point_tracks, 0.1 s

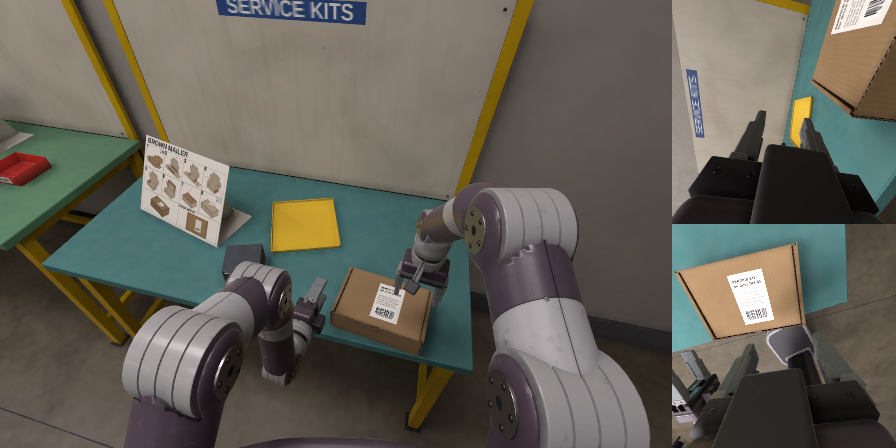R 191 166 778, -1 72 69, 93 25 -25, 80. L -41 174 861, 35 -57 75, -5 78 62, 50. Base. Camera 893, 0 -71 -70
0: (425.6, 260.4, 0.694)
1: (394.9, 286.4, 0.790)
2: (436.7, 299.3, 0.765)
10: (300.1, 326.1, 0.771)
11: (319.3, 298.0, 0.882)
12: (319.7, 280.4, 0.839)
base: (0.000, 0.000, 0.000)

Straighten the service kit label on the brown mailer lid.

done
